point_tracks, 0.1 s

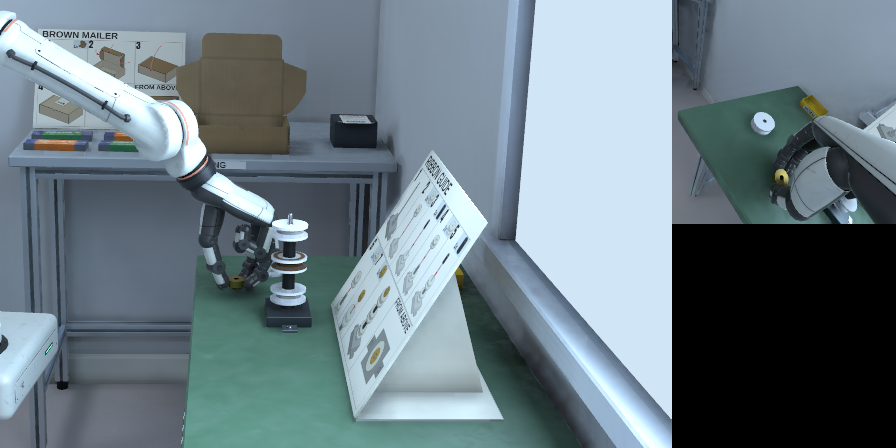R -165 88 1867, -5 96 27, 90 -7 43, 19, tips 22 44 176, 34 83 177, 9 84 178, -14 60 80, -31 60 72. Camera 621, 4 -96 -27
0: (237.8, 206.1, 1.836)
1: (224.8, 276.8, 1.859)
2: (246.8, 274.6, 1.876)
3: (0.022, 0.044, 0.176)
4: (0.034, 0.083, 0.177)
5: (0.009, 0.084, 0.178)
6: (-0.014, 0.060, 0.080)
7: (-0.031, 0.060, 0.072)

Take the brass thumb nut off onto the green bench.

0: (237.2, 210.8, 1.837)
1: (228.6, 280.9, 1.864)
2: (242.7, 279.5, 1.874)
3: (0.022, 0.048, 0.175)
4: (0.033, 0.081, 0.177)
5: (0.009, 0.081, 0.177)
6: (-0.015, 0.060, 0.080)
